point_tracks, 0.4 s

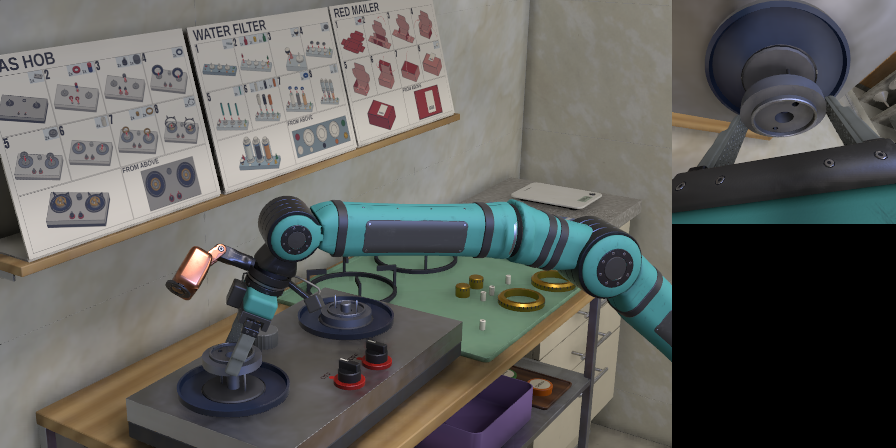R -162 204 1558, -41 88 25, 10 31 -95, 92. Camera 831, 0 -95 -31
0: (262.2, 286.2, 1.529)
1: (232.7, 336.8, 1.611)
2: (232.8, 367.6, 1.505)

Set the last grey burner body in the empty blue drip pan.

0: (262.8, 293.2, 1.534)
1: (233.4, 344.7, 1.612)
2: (233.5, 373.0, 1.515)
